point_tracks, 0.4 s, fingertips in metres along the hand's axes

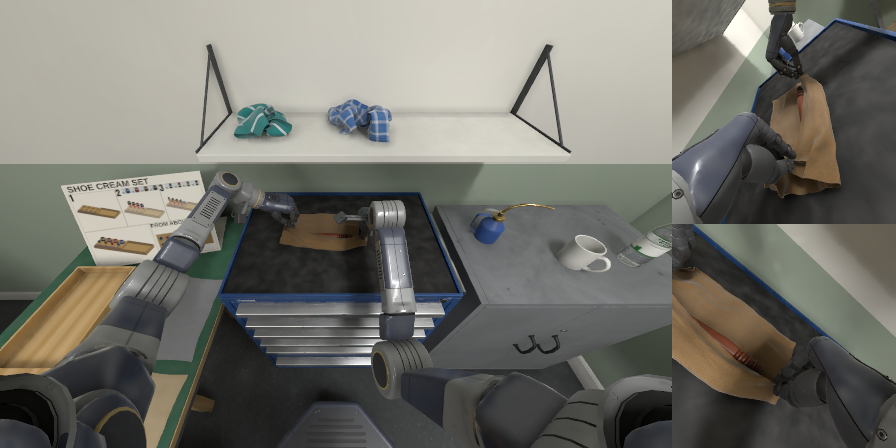R 87 33 731, -4 66 75, -3 -75 66, 0, tips 14 38 125, 20 50 126, 4 50 126, -13 47 122, -27 49 110. L -150 0 760, 19 60 78, -96 29 2, 0, tips 14 -40 125, 23 -50 126, 5 -46 125, -13 -47 122, -28 -49 109. Base. Head 0 46. Camera 1549, 0 -70 -72
0: (366.9, 206.6, 0.641)
1: (361.9, 235.4, 0.724)
2: (361.2, 230.7, 0.737)
3 thumb: (0.014, 0.038, 0.125)
4 index: (0.020, 0.050, 0.126)
5 middle: (0.004, 0.050, 0.126)
6 ring: (-0.013, 0.047, 0.122)
7 little: (-0.027, 0.049, 0.110)
10: (276.7, 198.7, 0.666)
11: (287.9, 223.7, 0.760)
12: (293.5, 222.0, 0.760)
13 thumb: (0.014, -0.040, 0.125)
14 index: (0.023, -0.050, 0.126)
15 middle: (0.005, -0.046, 0.125)
16 ring: (-0.013, -0.047, 0.122)
17 little: (-0.028, -0.049, 0.109)
base: (0.000, 0.000, 0.000)
head: (0.002, 0.798)

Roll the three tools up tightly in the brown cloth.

0: (368.0, 204.3, 0.634)
1: (362.6, 230.9, 0.725)
2: (362.0, 225.9, 0.737)
3 thumb: (0.017, 0.060, 0.117)
4 index: (0.019, 0.038, 0.121)
5 middle: (0.004, 0.044, 0.123)
10: (274.2, 197.3, 0.663)
11: (287.6, 221.7, 0.758)
12: (293.0, 219.5, 0.757)
13 thumb: (0.017, -0.059, 0.117)
14 index: (0.020, -0.038, 0.121)
15 middle: (0.005, -0.043, 0.124)
